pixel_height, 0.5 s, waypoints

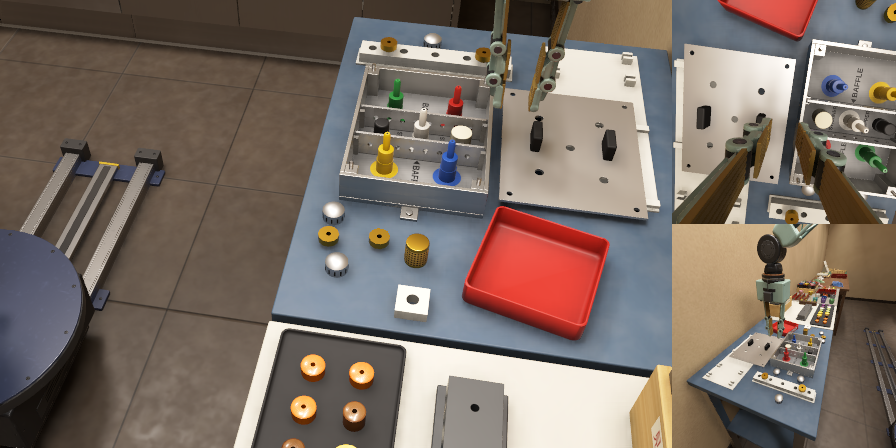R 257 665 852, 2 100 0, -99 2 17, 36. Camera 782, 1 74 67, 100 -1 0

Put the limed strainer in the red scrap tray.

R468095105500500502500
